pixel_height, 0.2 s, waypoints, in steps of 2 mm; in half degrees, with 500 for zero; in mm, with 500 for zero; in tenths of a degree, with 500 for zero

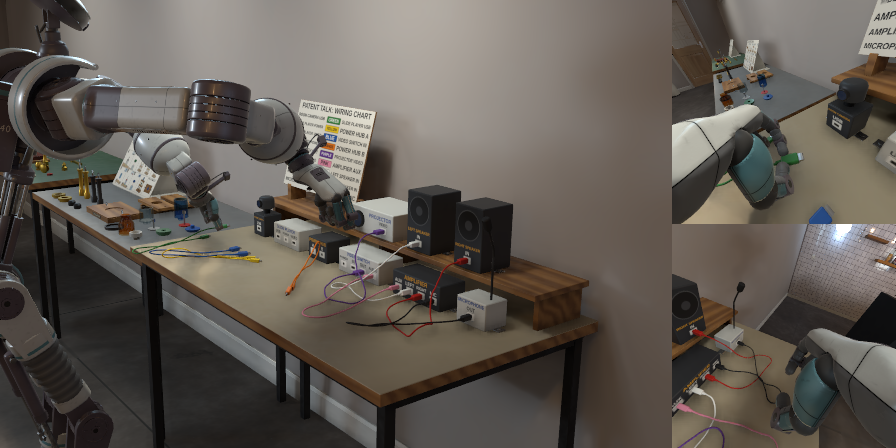R 9 535 1967, 21 97 14, 58 0 -82, 20, tips 24 30 133, 25 86 135, 9 54 93. L -380 714 2619, 34 93 15, 37 2 -93, 2, tips 24 -41 133, 32 -71 136, 9 -55 79. Base. Camera 1571, 0 26 97, 100 0 0

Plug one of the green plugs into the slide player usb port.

R339227518500500500499t500500500i500500500m500500499 L230229429502480501498t504475486i500524483m500501501 B500500500
